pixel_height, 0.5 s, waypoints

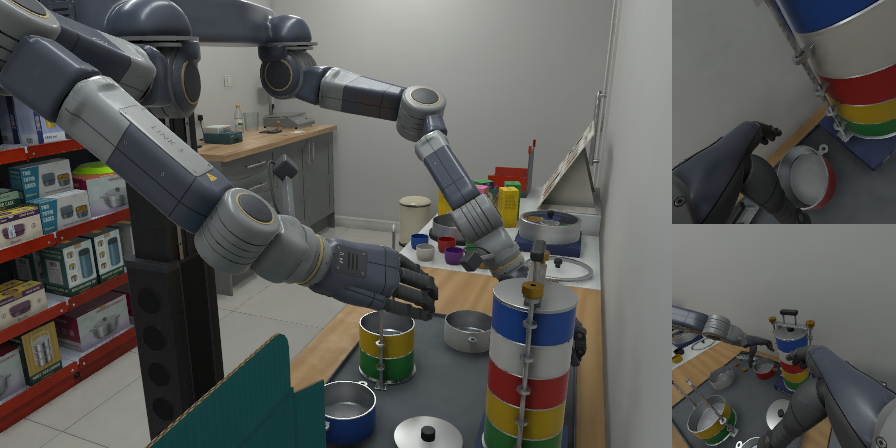R 49 288 657, 20 70 68, 98 -9 -20, 96, tips 15 -17 120, 21 112 122, 4 112 123, -12 112 118, -29 110 99. L 322 470 814, 0 100 1, -83 0 56, 96, tips 15 18 120, 21 -113 121, 3 -112 122, -12 -112 119, -28 -110 99. Base. Camera 575, -1 29 96, 100 2 0

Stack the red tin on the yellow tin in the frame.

R378289287t500500499m500499499r500500500l500500500 L530380043499501500500t500500500i500497499r500500500l500500500 B500500500
